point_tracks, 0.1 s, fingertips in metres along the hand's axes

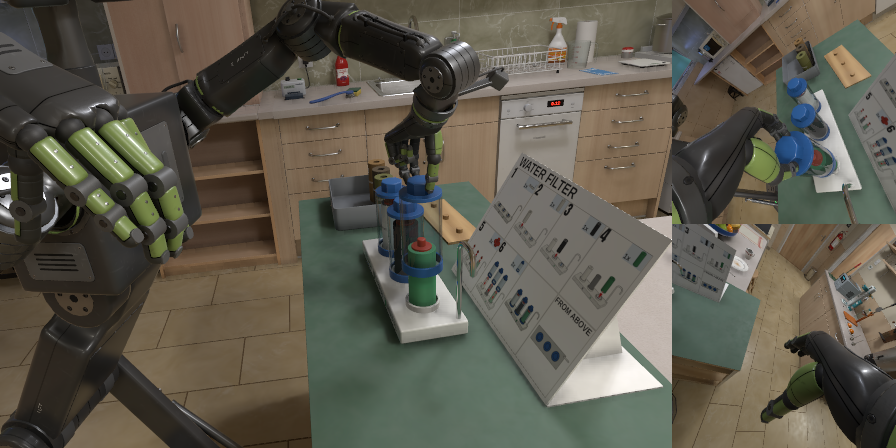R -166 4 342, 8 90 42, 98 1 -21, 96, tips 15 -12 123, 21 106 124, 4 106 125, -13 107 122, -28 104 102. L 147 -76 850, 9 91 41, 39 35 -85, 39, tips 15 -19 124, 23 -73 125, 6 -73 125, -10 -42 56, -22 -42 51. Base. Camera 595, -9 -90 -42
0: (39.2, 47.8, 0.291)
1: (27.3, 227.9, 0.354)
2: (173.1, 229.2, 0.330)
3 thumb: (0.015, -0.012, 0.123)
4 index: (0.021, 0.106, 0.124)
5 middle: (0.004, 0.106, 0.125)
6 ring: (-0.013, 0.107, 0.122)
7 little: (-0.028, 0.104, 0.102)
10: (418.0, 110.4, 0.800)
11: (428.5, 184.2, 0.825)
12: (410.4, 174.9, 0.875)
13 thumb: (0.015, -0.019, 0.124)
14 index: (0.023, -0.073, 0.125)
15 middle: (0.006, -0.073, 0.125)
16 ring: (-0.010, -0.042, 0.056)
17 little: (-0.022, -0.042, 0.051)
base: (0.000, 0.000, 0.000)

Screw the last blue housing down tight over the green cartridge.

0: (38.8, 47.4, 0.291)
1: (27.0, 227.6, 0.354)
2: (172.7, 228.8, 0.330)
10: (418.3, 127.6, 0.813)
11: (426.4, 198.5, 0.844)
12: (413.1, 191.0, 0.882)
13 thumb: (0.018, -0.051, 0.115)
14 index: (0.022, -0.057, 0.121)
15 middle: (0.006, -0.058, 0.120)
17 little: (-0.021, -0.041, 0.052)
